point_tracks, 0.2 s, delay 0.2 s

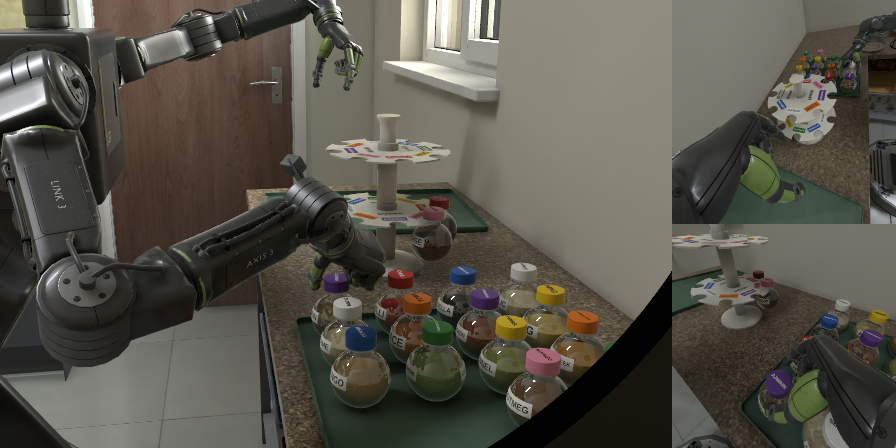R 4 82 1059, -28 64 71, 87 -14 47, 39, tips 15 9 124, 15 84 125, 6 44 74, -10 40 66, -21 39 60. L -8 -304 1516, -22 97 3, -76 -19 63, 48, tips 15 -4 124, 15 -89 126, 7 -43 74, -10 -40 66, -22 -39 59. Base. Camera 489, 0 -96 -29
0: (362.3, 226.4, 0.973)
1: (320.3, 280.7, 1.045)
2: (354.6, 273.7, 1.073)
3: (0.015, 0.009, 0.124)
4: (0.015, 0.084, 0.125)
5: (0.006, 0.044, 0.074)
6: (-0.010, 0.040, 0.066)
7: (-0.021, 0.039, 0.060)
10: (343.7, 27.3, 1.513)
11: (319.7, 81.0, 1.538)
12: (343.3, 83.0, 1.495)
13: (0.015, -0.004, 0.124)
14: (0.015, -0.089, 0.126)
15: (0.007, -0.043, 0.074)
16: (-0.010, -0.040, 0.066)
17: (-0.022, -0.039, 0.059)
base: (0.000, 0.000, 0.000)

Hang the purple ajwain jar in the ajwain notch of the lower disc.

0: (361.8, 228.6, 0.974)
1: (329.4, 280.8, 1.053)
2: (345.2, 277.6, 1.066)
3: (0.015, 0.026, 0.124)
4: (0.015, 0.064, 0.126)
6: (-0.010, 0.040, 0.065)
7: (-0.021, 0.039, 0.059)
10: (343.8, 27.4, 1.513)
11: (319.8, 81.0, 1.538)
12: (343.3, 83.1, 1.495)
13: (0.016, -0.003, 0.124)
14: (0.015, -0.090, 0.125)
17: (-0.021, -0.039, 0.059)
